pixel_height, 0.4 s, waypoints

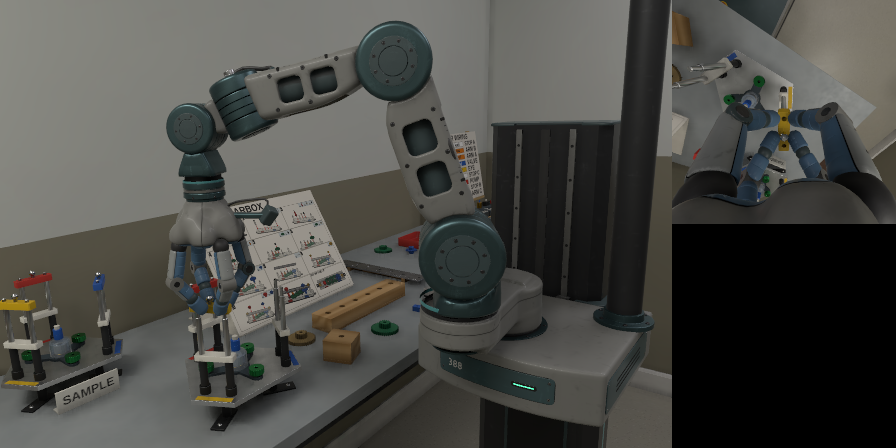R -197 280 754, 0 100 0, -82 0 -57, 22, tips 0 -20 156, 21 0 156, 0 20 156, -21 0 156. Base. Camera 492, -1 22 98, 100 4 0

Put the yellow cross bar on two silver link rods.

R214307202500500500485t500512494i481497490m499481490r519497490
